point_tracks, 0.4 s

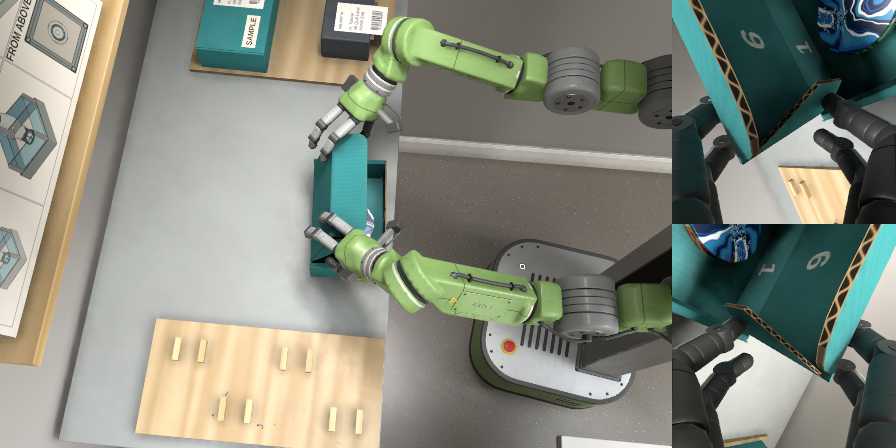R -9 -149 1247, -54 67 51, -54 19 -82, 64, tips 18 -39 147, 18 41 147, -18 37 146, -18 -37 146. L -15 32 1182, -52 -22 82, 51 69 51, 61, tips 18 39 147, 18 -39 147, -18 -36 147, -18 36 147. Base. Camera 1287, 0 -34 -94
0: (365.2, 98.5, 1.187)
1: (341.7, 144.3, 1.282)
2: (318.3, 148.3, 1.213)
3: (0.018, -0.039, 0.147)
4: (0.018, 0.041, 0.147)
5: (-0.018, 0.037, 0.146)
6: (-0.018, -0.037, 0.146)
10: (363.6, 257.9, 1.083)
11: (338.2, 255.4, 1.202)
12: (315.3, 225.4, 1.161)
13: (0.018, 0.039, 0.147)
14: (0.018, -0.039, 0.147)
15: (-0.018, -0.036, 0.147)
16: (-0.018, 0.036, 0.147)
base: (0.000, 0.000, 0.000)

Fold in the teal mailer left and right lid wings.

0: (364.7, 100.0, 1.209)
1: (344.7, 148.5, 1.299)
2: (328.1, 155.7, 1.234)
3: (0.018, -0.034, 0.146)
4: (0.018, 0.031, 0.146)
5: (-0.018, 0.028, 0.145)
6: (-0.018, -0.028, 0.145)
10: (363.1, 266.4, 1.099)
11: (342.9, 259.9, 1.222)
12: (324.6, 225.9, 1.182)
13: (0.019, 0.038, 0.147)
14: (0.018, -0.041, 0.147)
15: (-0.018, -0.038, 0.147)
16: (-0.018, 0.038, 0.147)
